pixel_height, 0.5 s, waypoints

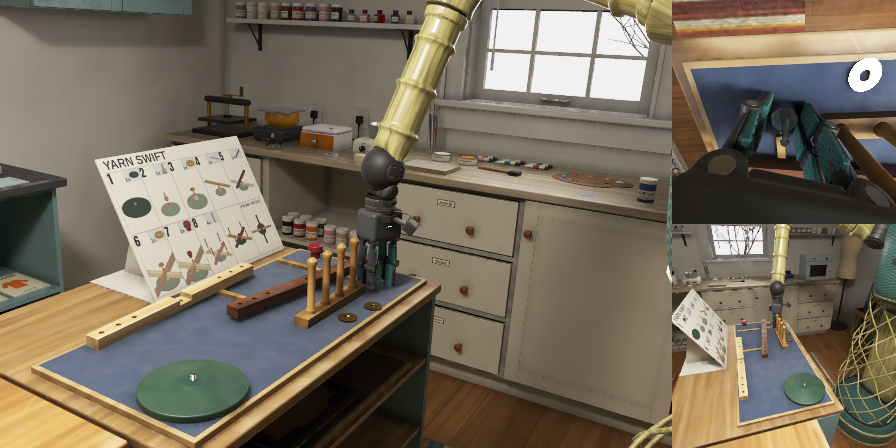R 102 490 1280, 0 100 0, -78 0 -63, 39. Base. Camera 525, 1 28 96, 100 -4 0

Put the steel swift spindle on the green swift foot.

R375276035500500500482 B500500500
